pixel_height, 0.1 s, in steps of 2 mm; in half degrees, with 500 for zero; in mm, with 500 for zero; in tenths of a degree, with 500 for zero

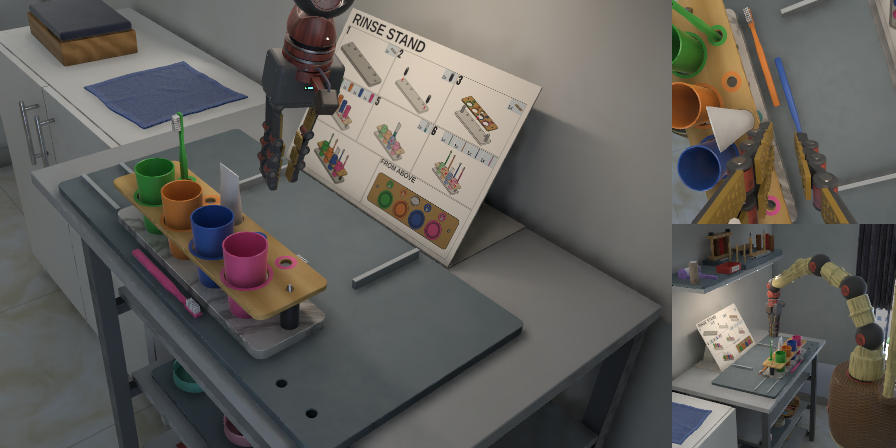R -52 519 895, -18 98 12, 90 11 42, 22. Base. Camera 1519, 3 56 83, 100 -5 0

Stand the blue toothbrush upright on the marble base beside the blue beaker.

R287197477490472479500 B500500500
